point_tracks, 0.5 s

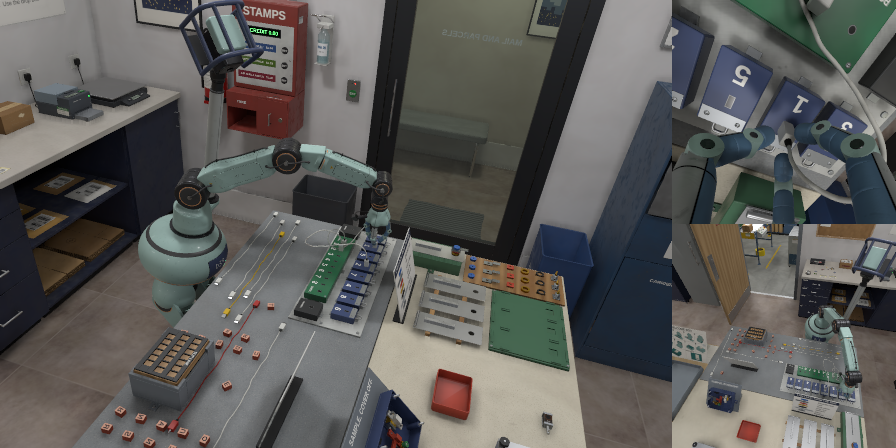R 152 60 1949, -5 80 59, 31 -55 78, 23, tips 0 -18 145, 18 9 146, -17 9 146. Base. Camera 2023, 8 -85 -53
0: (377.5, 213.2, 1.878)
1: (372.9, 241.7, 1.932)
2: (375.6, 235.4, 1.965)
3: (0.000, -0.018, 0.145)
4: (0.018, 0.009, 0.146)
5: (-0.017, 0.009, 0.146)
base: (0.000, 0.000, 0.000)

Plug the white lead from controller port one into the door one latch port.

0: (378.2, 210.1, 1.883)
1: (373.5, 238.8, 1.935)
2: (375.2, 235.1, 1.958)
3: (0.000, -0.012, 0.146)
4: (0.011, 0.006, 0.146)
5: (-0.011, 0.007, 0.146)
